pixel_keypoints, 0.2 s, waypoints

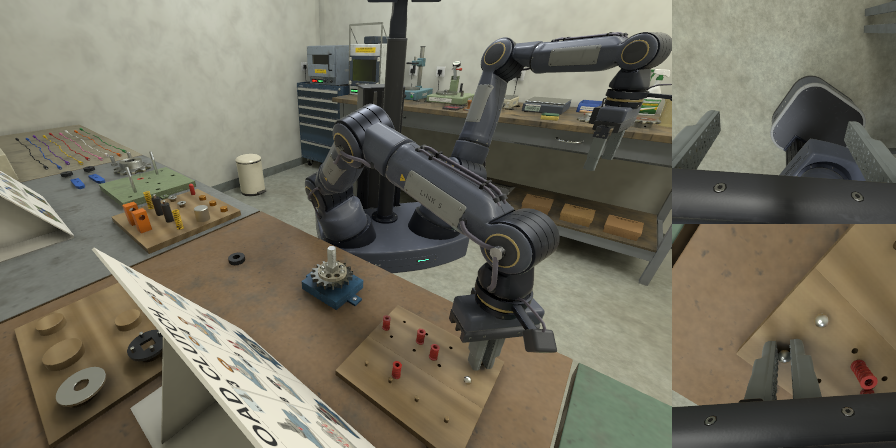R 230 215 500, 2 87 49, -99 7 -9, 11. L 624 -153 745, 2 87 49, -79 31 -52, 110. Base. Camera 464, -1 -87 -49

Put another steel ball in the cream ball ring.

R660616500650699500635702501 L782322500751411500770394500 B500500500
